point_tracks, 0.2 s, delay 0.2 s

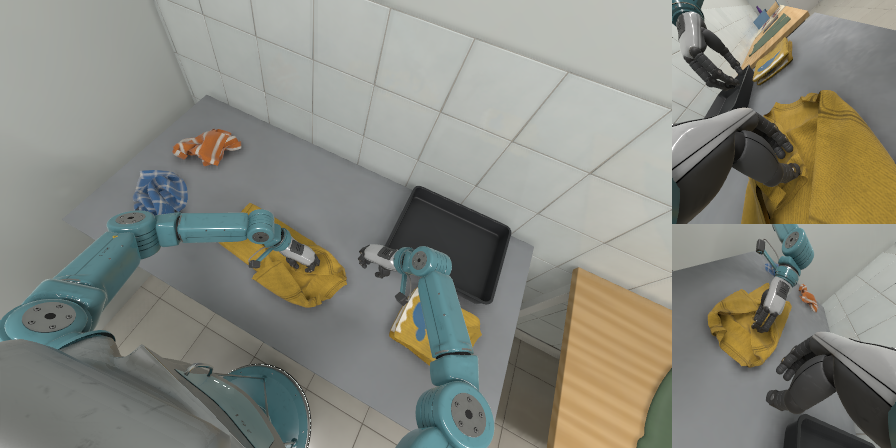R 100 125 852, -8 47 88, -74 -61 27, 27, tips 15 26 124, 21 68 125, 4 68 125. L -104 131 936, -7 48 88, -98 -18 2, 19, tips 15 -30 125, 21 -64 125, 4 -64 125. Base. Camera 1692, 7 -47 -88
0: (379.8, 250.9, 0.746)
1: (377.6, 273.4, 0.845)
2: (364.4, 262.4, 0.858)
3: (0.015, 0.026, 0.124)
4: (0.021, 0.068, 0.125)
5: (0.004, 0.068, 0.125)
10: (300.1, 250.3, 0.831)
11: (294.9, 264.7, 0.937)
12: (307.4, 267.0, 0.936)
13: (0.015, -0.030, 0.125)
14: (0.021, -0.064, 0.125)
15: (0.004, -0.064, 0.125)
base: (0.000, 0.000, 0.000)

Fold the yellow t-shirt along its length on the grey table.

0: (379.7, 250.9, 0.746)
1: (377.6, 273.4, 0.845)
2: (364.4, 262.3, 0.858)
10: (301.8, 250.7, 0.831)
11: (298.8, 265.5, 0.936)
12: (306.6, 266.9, 0.936)
13: (0.015, -0.038, 0.125)
14: (0.021, -0.054, 0.126)
15: (0.004, -0.056, 0.125)
